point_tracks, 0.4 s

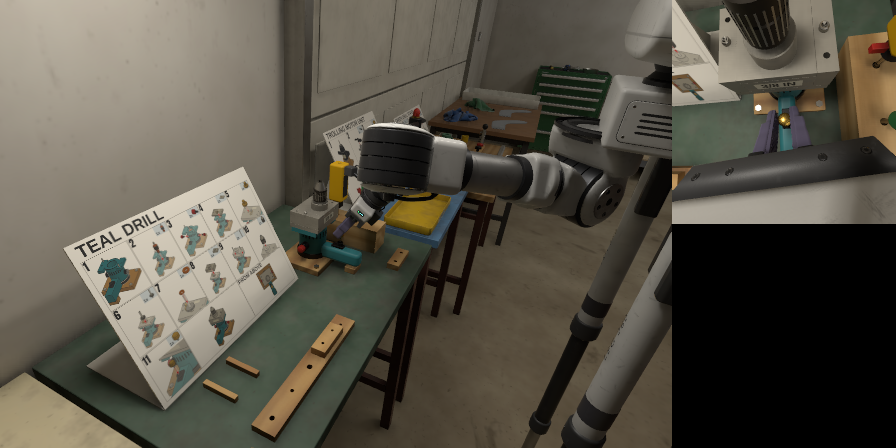R 11 16 1013, -59 60 54, 32 -43 84, 17. Base. Camera 593, 5 -88 -47
0: (369.7, 199.3, 0.949)
1: (337.2, 232.9, 0.998)
2: (341.8, 226.3, 1.029)
base: (0.000, 0.000, 0.000)

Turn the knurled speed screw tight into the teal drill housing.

0: (369.6, 203.5, 0.954)
1: (338.3, 235.2, 1.010)
2: (340.7, 231.6, 1.027)
